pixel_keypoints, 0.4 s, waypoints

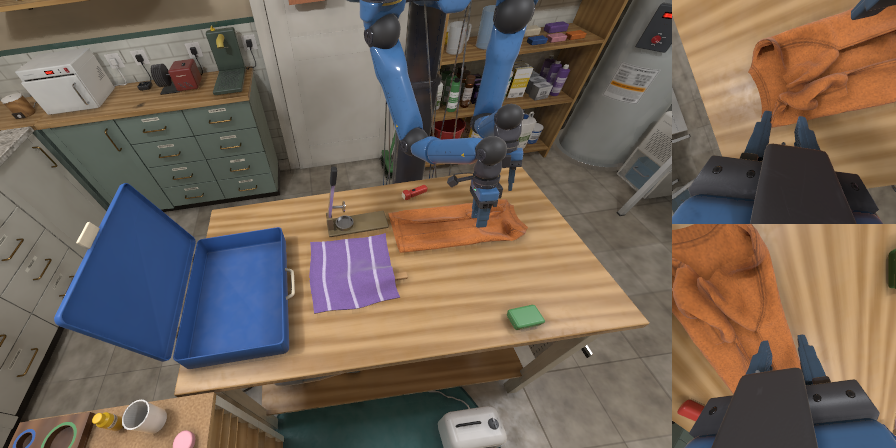R 439 -16 947, 14 79 59, -6 61 -79, 39. L 557 -126 1032, 15 89 44, -89 -7 45, 35. Base. Camera 837, -8 -65 -75

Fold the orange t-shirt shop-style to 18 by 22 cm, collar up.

R668443493649483498666497506 L668393501653445503674445509 B500500500
